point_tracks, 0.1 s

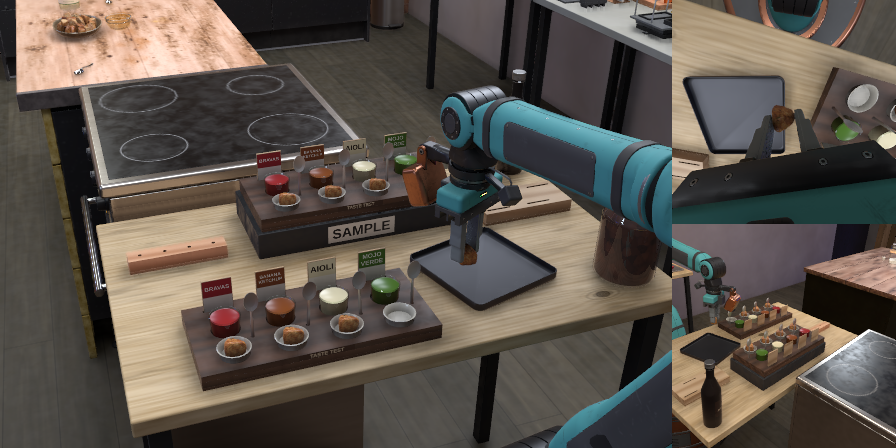R 205 40 1291, 1 87 50, -69 37 -63, 30. Camera 1587, 0 -87 -50
0: (469.7, 180.5, 1.231)
1: (473.1, 242.1, 1.306)
2: (454.7, 254.2, 1.275)

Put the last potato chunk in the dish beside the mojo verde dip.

0: (467.9, 179.8, 1.219)
1: (468.3, 241.5, 1.296)
2: (455.4, 255.4, 1.260)
